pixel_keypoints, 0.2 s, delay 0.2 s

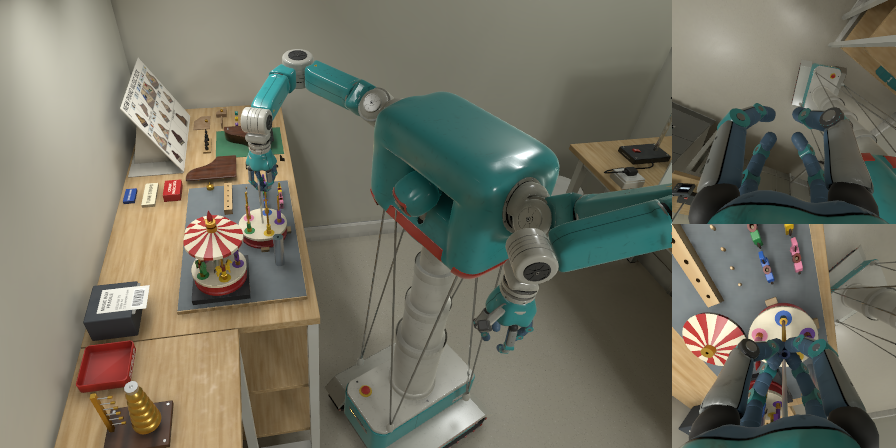R -211 -111 1435, 0 76 65, 60 52 -61, 7, tips 0 -10 123, 10 0 123, 0 11 123, -10 0 123. L 308 212 922, -2 75 66, -100 -5 3, 30, tips 0 22 123, 22 0 123, 0 -21 123, -22 0 123. Base. Camera 1010, 2 -76 -65

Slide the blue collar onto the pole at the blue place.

R425410522427458519430462523t500506497i491499495m501492496r507499496 L677603500i499500500m500500500r501500500 B500500500
